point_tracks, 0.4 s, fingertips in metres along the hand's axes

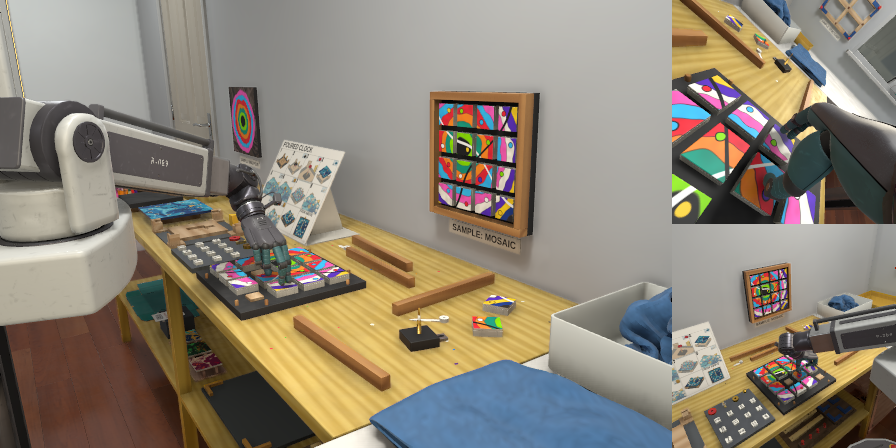R -133 112 1273, 8 97 22, 55 14 -83, 65, tips 15 9 121, 23 89 122, 7 89 123, -8 32 78, -18 32 70. Base. Camera 1289, -4 -96 -26
0: (269.2, 220.8, 1.247)
1: (266.5, 269.6, 1.308)
2: (284.1, 277.6, 1.238)
3 thumb: (0.015, 0.009, 0.121)
4 index: (0.023, 0.089, 0.122)
5 middle: (0.007, 0.089, 0.123)
6 ring: (-0.008, 0.032, 0.078)
7 little: (-0.018, 0.032, 0.070)
base: (0.000, 0.000, 0.000)

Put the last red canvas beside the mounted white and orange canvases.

0: (277.7, 208.3, 1.236)
1: (273.8, 258.7, 1.298)
2: (295.1, 265.6, 1.219)
3 thumb: (0.014, 0.000, 0.123)
4 index: (0.023, 0.091, 0.122)
5 middle: (0.007, 0.092, 0.123)
6 ring: (-0.008, 0.031, 0.077)
7 little: (-0.018, 0.033, 0.070)
